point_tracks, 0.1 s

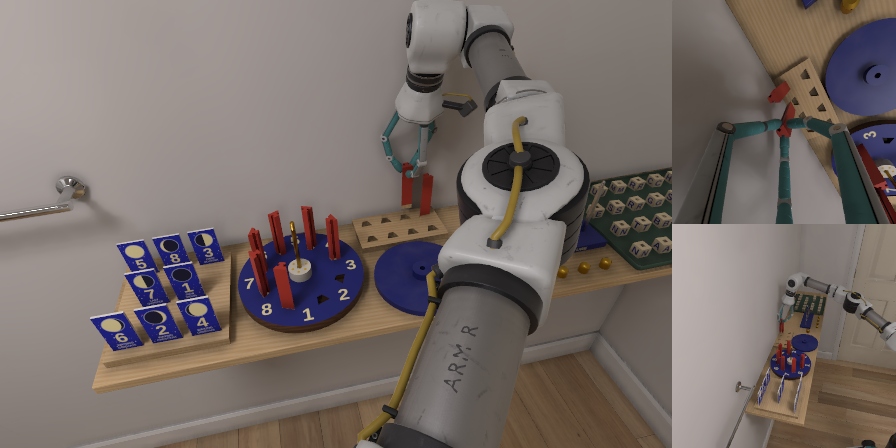R 148 -114 826, 2 59 81, -75 54 -38, 9, tips 0 -10 199, 9 5 199, -11 7 200. Base. Camera 592, -7 -77 -64
0: (415.4, 121.3, 0.729)
1: (411.7, 164.0, 0.831)
2: (402.0, 171.0, 0.820)
3: (0.000, -0.010, 0.199)
4: (0.009, 0.005, 0.199)
5: (-0.011, 0.007, 0.200)
base: (0.000, 0.000, 0.000)

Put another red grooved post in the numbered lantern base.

0: (415.4, 121.3, 0.729)
1: (410.2, 165.1, 0.829)
2: (403.6, 169.9, 0.822)
3: (0.000, 0.005, 0.193)
4: (-0.008, -0.005, 0.191)
5: (0.007, -0.006, 0.192)
